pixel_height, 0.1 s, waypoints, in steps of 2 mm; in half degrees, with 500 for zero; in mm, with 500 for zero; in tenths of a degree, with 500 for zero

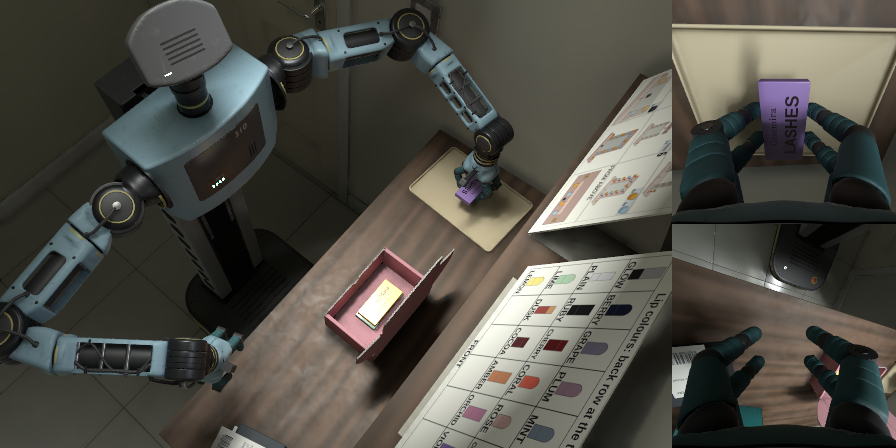R -242 1137 282, 10 96 25, 36 -26 90, 45, tips 19 -31 131, 19 31 131, -19 31 131, -19 -31 131. L 349 1247 761, 1 100 0, -71 0 70, 42, tips 19 29 131, 19 -29 131, -19 -29 131, -19 29 131. Base. Camera 2151, -1 89 46, 100 1 0

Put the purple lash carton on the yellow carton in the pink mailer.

R224358507499500501501i500500500m500500500r500500500 L471181479500500500486t500492499i500513497m500513497r500487497 B499500500
